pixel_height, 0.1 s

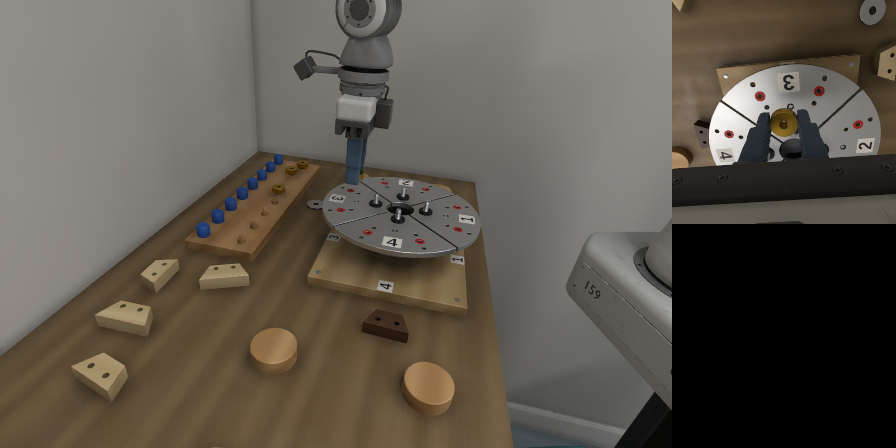R 43 238 566, 0 100 0, 24 0 97, 27. Base. Camera 388, 3 51 86, 100 -6 0

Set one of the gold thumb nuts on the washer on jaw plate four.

R382179151500500500473 B500500500
